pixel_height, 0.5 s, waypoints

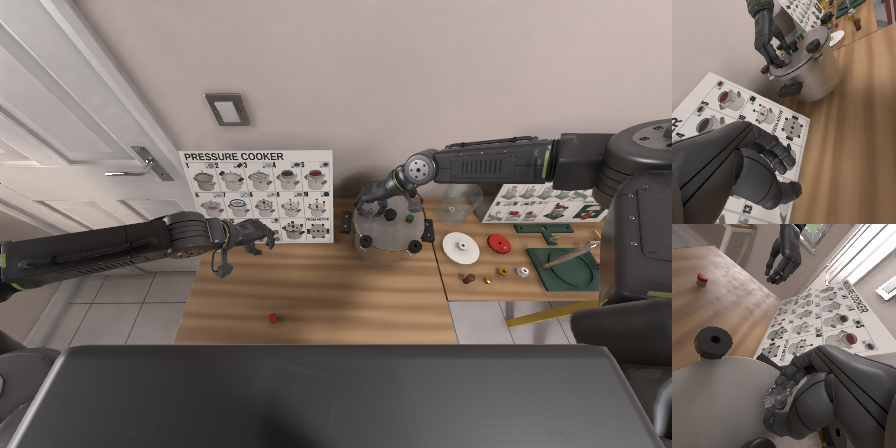R 96 519 361, 2 100 -1, -98 2 19, 30, tips 12 18 105, 20 60 105, 6 61 105, -8 34 56, -18 33 50. L -187 525 253, 1 100 0, -71 0 -71, 16, tips 13 -25 105, 20 -54 106, 6 -54 106, -8 -33 56, -18 -33 50. Base. Head 0 58. Camera 678, 0 85 53, 100 0 0

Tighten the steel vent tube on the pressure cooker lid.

R369211160498383503491t500506500i500496500m500494500r500500499l501500500 L263247153500500500501i500500500m500499500r500500500l500500500
